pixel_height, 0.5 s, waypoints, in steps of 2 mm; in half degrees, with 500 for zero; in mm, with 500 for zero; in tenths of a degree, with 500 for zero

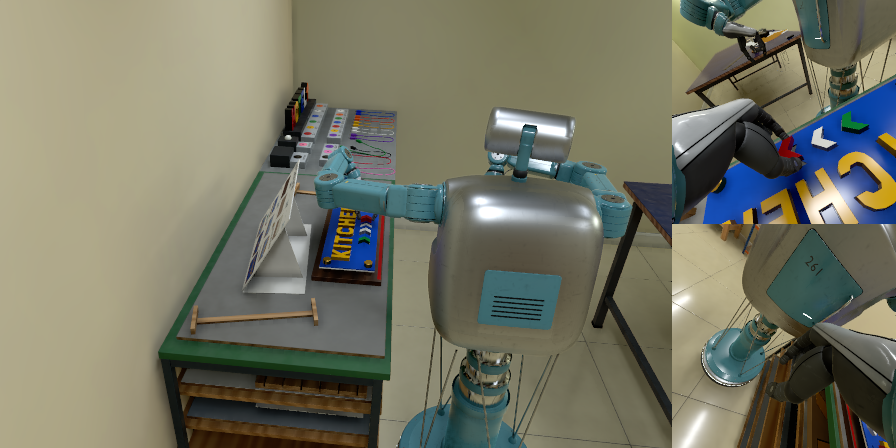R 534 874 1523, 0 100 0, -31 0 -95, 21, tips 15 21 124, 15 72 125, 6 43 74. L 127 906 1610, -4 94 -34, -99 0 11, 20, tips 15 -23 124, 15 -69 126, 6 -45 62. Base. Camera 1820, 1 50 86, 100 -2 0

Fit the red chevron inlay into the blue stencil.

R490222473500500500499t500500500i499500500m500500500 L366220449501499500485t502483496i502516496m500500500 B500500500
